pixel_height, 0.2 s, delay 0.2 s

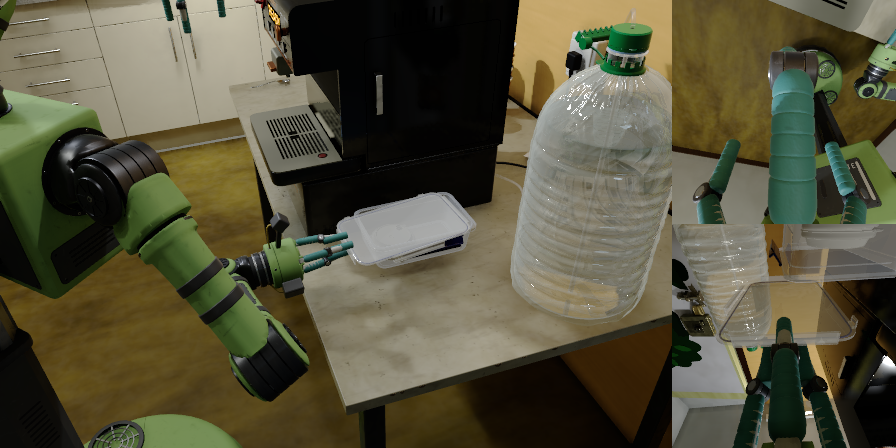R -24 653 851, 95 -5 32, -25 50 83, 21. L -285 304 1098, 0 100 0, 88 0 -48, 102. Camera 754, -4 58 81, 100 6 0

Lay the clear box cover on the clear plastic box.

R354221095500504500490 L193023450
